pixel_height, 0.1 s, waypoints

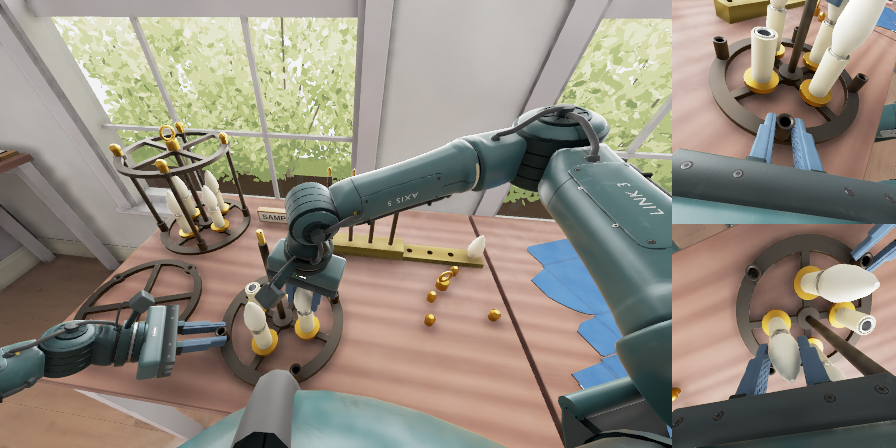R -58 399 249, -14 99 4, -95 -14 28, 34. L -233 487 227, 80 50 33, 38 0 -93, 20. Base. Camera 520, 0 66 75, 100 0 0

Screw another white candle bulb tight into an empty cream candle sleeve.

R302298121500530500494 L218333033500499500495 B500500500
